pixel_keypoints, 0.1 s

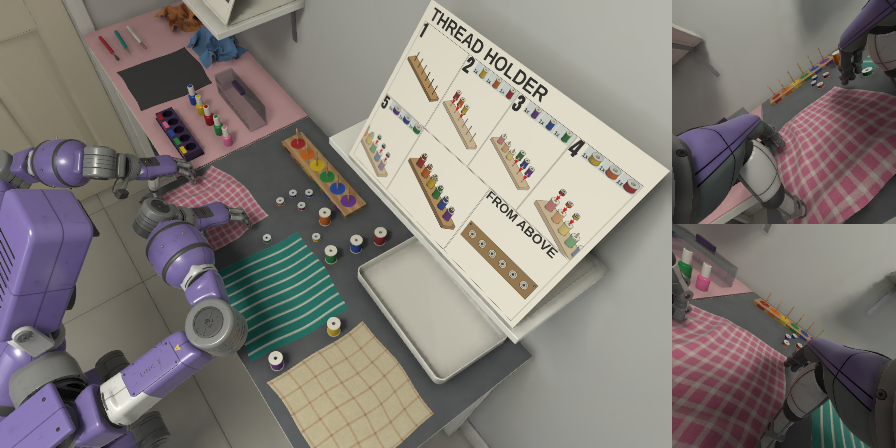R -284 16 1255, 13 49 87, 81 -55 19, 96, tips 15 -11 123, 21 104 125, 4 105 126, -12 105 122. L -421 -92 1328, 13 48 87, -81 55 -19, 80, tips 16 1 124, 21 -94 125, 4 -94 125, -13 -95 122. Base. Camera 1081, 0 -56 -83

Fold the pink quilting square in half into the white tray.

R369474505366529505406491504t500500500i500500500 L322410505323466504359433505t500500500i500501500m500500500r500500500 B500500500
